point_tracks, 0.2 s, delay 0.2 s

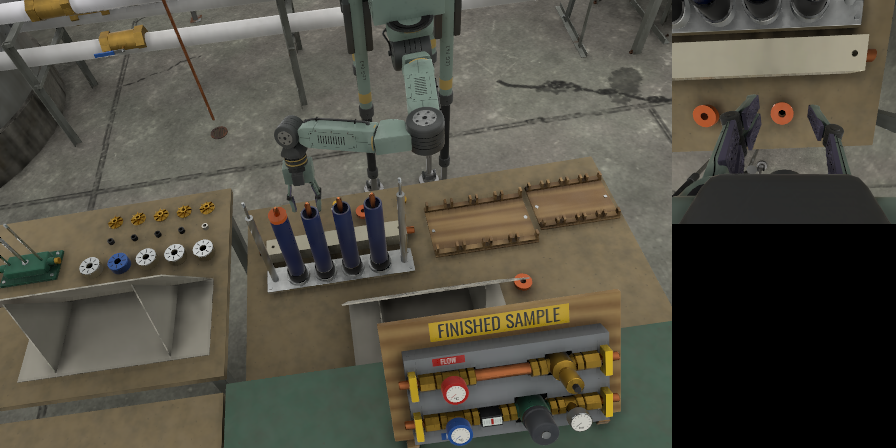R -89 -57 1584, 14 78 61, -99 12 8, 62. Base. Camera 2007, -13 -59 -79
0: (297.6, 169.9, 1.511)
1: (318.8, 202.0, 1.581)
2: (291.6, 205.4, 1.587)
base: (0.000, 0.000, 0.000)

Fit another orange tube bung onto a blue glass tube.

0: (300.9, 172.8, 1.555)
1: (321.7, 203.2, 1.627)
2: (295.4, 207.4, 1.631)
